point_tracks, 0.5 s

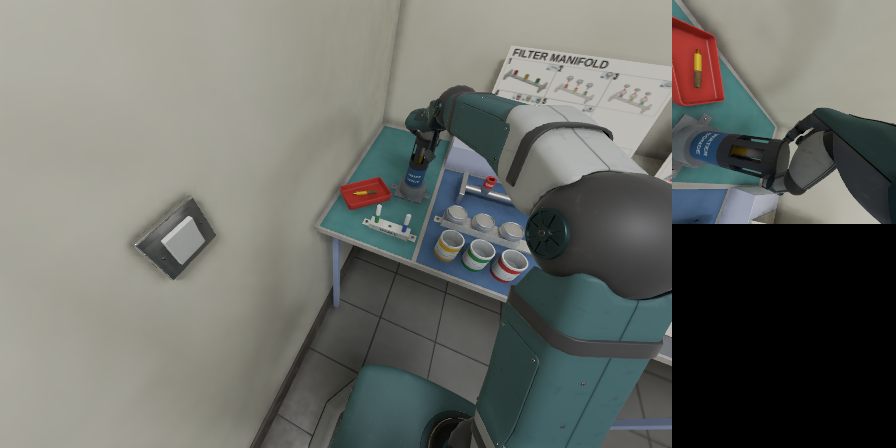R 250 -240 713, 50 17 85, -62 -61 49, 33, tips 14 14 125, 15 80 125, 6 44 63. Base. Camera 616, 0 -63 -78
0: (414.5, 114.0, 0.611)
1: (432.4, 141.3, 0.700)
2: (417.4, 132.7, 0.726)
3: (0.014, 0.014, 0.125)
4: (0.015, 0.080, 0.125)
5: (0.006, 0.044, 0.063)
base: (0.000, 0.000, 0.000)

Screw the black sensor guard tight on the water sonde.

0: (425.8, 95.9, 0.617)
1: (429.1, 139.6, 0.702)
2: (422.2, 132.3, 0.724)
3: (0.018, 0.045, 0.118)
4: (0.018, 0.051, 0.119)
5: (0.006, 0.045, 0.062)
